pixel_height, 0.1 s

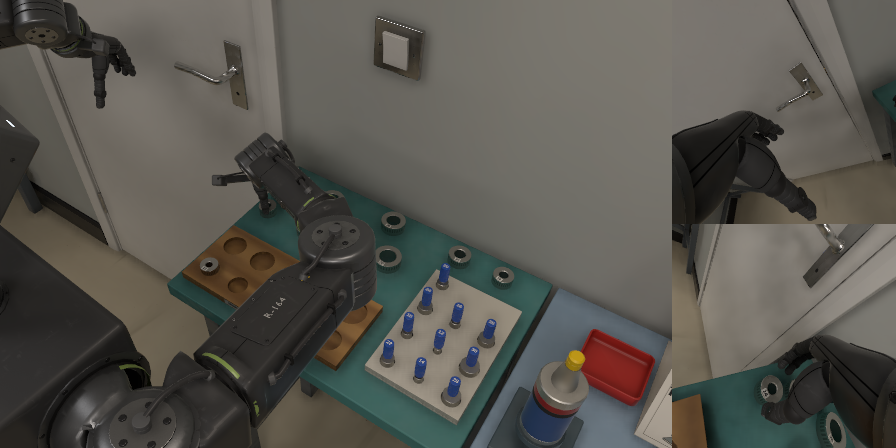R -136 808 844, 0 100 0, -5 0 100, 45, tips 13 10 104, 20 68 105, 6 68 105, -9 34 55, -18 32 50. L -374 580 879, 0 100 -1, -25 -1 -97, 81, tips 13 10 103, 18 -89 104, 3 -90 105, -11 -90 102, -24 -88 86. Base. Camera 846, 0 72 69, 100 0 0

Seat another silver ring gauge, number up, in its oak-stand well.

R266202024500500500494t500504500i500496500m500496500r500500500l500500500 L114085266 B500500500
